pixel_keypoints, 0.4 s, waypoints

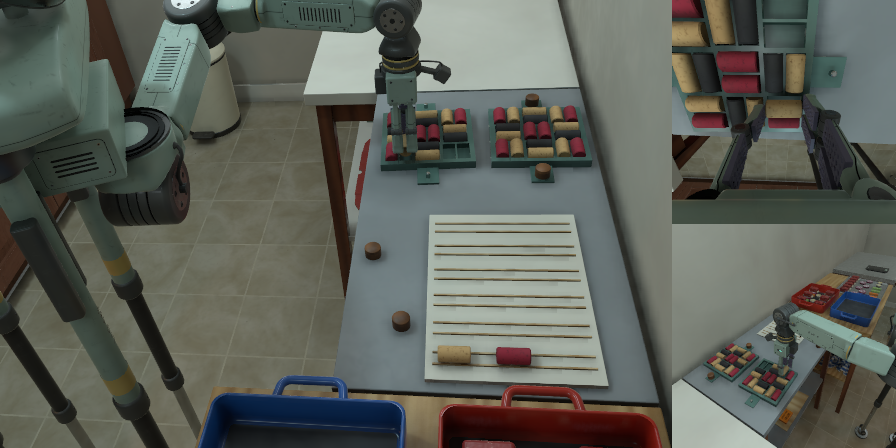R 130 -167 1277, 11 74 66, -8 67 -74, 44. Base. Camera 795, -11 -74 -66

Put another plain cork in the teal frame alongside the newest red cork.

R564291507567358509567392504 B500500500
